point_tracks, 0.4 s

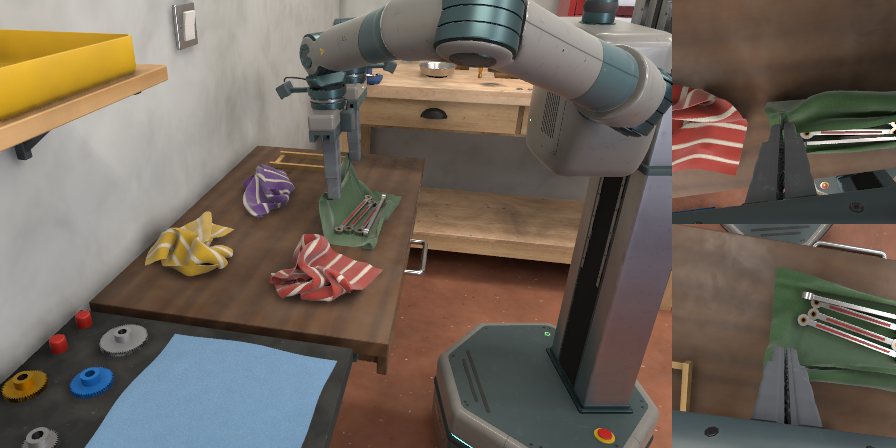R 43 -159 1251, 6 90 43, -20 44 -88, 2. L -3 -64 1062, 7 90 44, 21 -44 87, 3. Base. Camera 1333, 1 -89 -45
0: (351.3, 101.1, 1.199)
1: (354.7, 151.8, 1.261)
2: (353.1, 154.9, 1.242)
10: (329.2, 129.7, 1.009)
11: (334.9, 187.6, 1.072)
12: (332.4, 192.1, 1.052)
base: (0.000, 0.000, 0.000)

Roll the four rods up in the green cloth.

0: (327.0, 102.6, 1.213)
1: (334.6, 152.8, 1.272)
2: (332.8, 155.6, 1.255)
10: (300.5, 131.3, 1.023)
11: (311.8, 188.0, 1.084)
12: (308.6, 193.1, 1.062)
